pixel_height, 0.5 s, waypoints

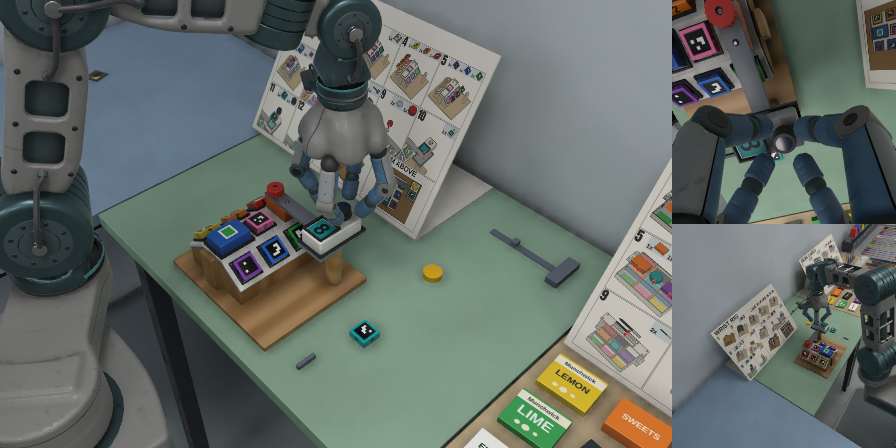R 3 597 698, 0 100 0, 94 0 -34, 34, tips 0 -27 158, 26 0 157, 0 26 157, -26 0 157. Base. Camera 747, -1 67 74, 100 1 0

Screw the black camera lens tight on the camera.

R342200151501376501501t500500500i500500500m500500499r500500500 B500500500
